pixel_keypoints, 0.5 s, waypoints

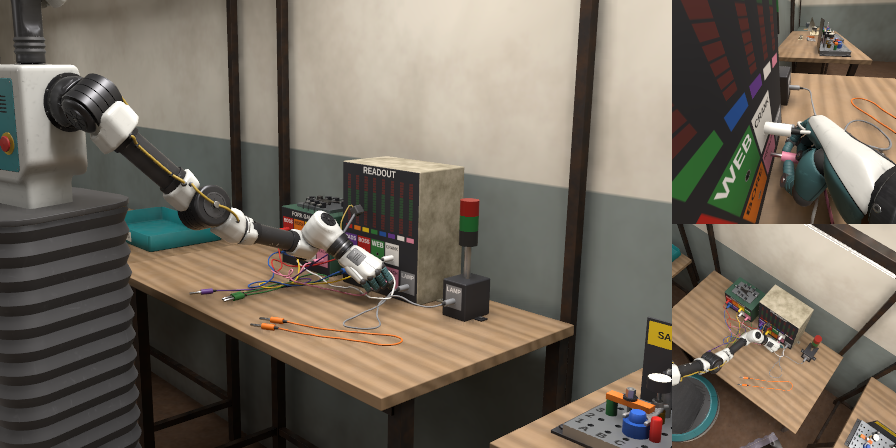R 126 159 1907, 50 72 48, 54 18 -82, 0, tips 10 37 104, 18 57 108, 7 46 62, -10 44 56, -22 42 51. Base. Camera 1435, 0 -98 -21

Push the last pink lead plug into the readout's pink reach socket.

R530538509550585509555588509t512524483i507473480m500499500r500500500l501500500 B499500499
